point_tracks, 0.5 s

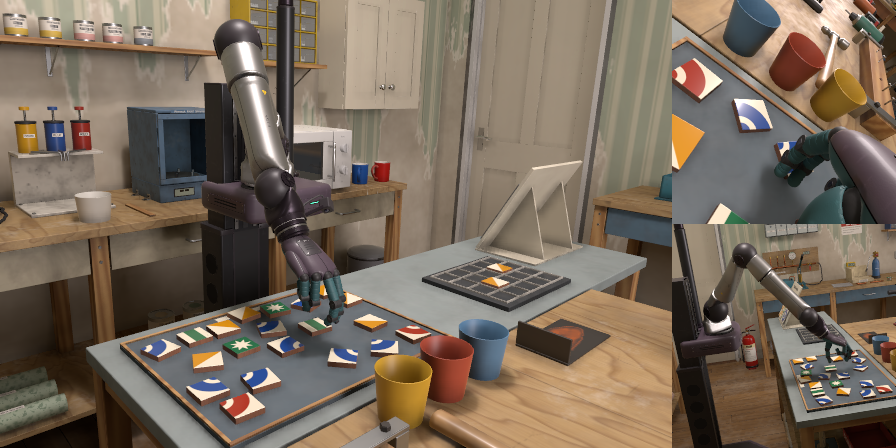R -31 156 973, -2 97 24, 65 20 -73, 56, tips 15 11 124, 24 82 125, 7 82 126, -10 40 66, -22 39 59. Base. Camera 1311, 3 -97 -24
0: (318.8, 245.7, 0.944)
1: (305.1, 303.3, 1.000)
2: (331.5, 316.5, 0.945)
3: (0.015, 0.011, 0.124)
4: (0.024, 0.082, 0.125)
5: (0.007, 0.082, 0.126)
6: (-0.010, 0.040, 0.066)
7: (-0.022, 0.039, 0.059)
base: (0.000, 0.000, 0.000)

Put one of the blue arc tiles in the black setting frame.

0: (284.9, 263.1, 0.901)
1: (272.3, 322.1, 0.958)
2: (297.7, 337.4, 0.902)
3: (0.015, 0.012, 0.124)
7: (-0.021, 0.039, 0.059)
